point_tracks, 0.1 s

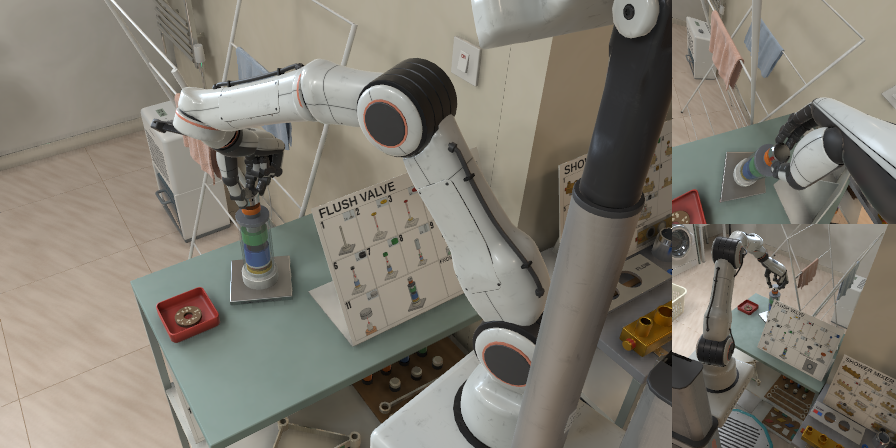R -181 -65 1339, 2 78 63, 40 -58 71, 32, tips 20 40 176, 34 94 178, 9 93 178, -14 61 79, -31 60 72. Base. Camera 1035, -3 -78 -62
0: (240.9, 141.7, 1.264)
1: (241.0, 198.5, 1.321)
2: (253.6, 184.7, 1.358)
3: (0.020, 0.040, 0.176)
4: (0.034, 0.094, 0.178)
5: (0.009, 0.093, 0.178)
6: (-0.014, 0.061, 0.079)
7: (-0.031, 0.060, 0.072)
base: (0.000, 0.000, 0.000)

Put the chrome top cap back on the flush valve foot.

0: (241.0, 143.2, 1.266)
1: (242.8, 197.8, 1.327)
2: (252.0, 187.8, 1.354)
3: (0.023, 0.072, 0.166)
4: (0.031, 0.079, 0.173)
5: (0.008, 0.078, 0.171)
6: (-0.015, 0.061, 0.079)
7: (-0.030, 0.059, 0.072)
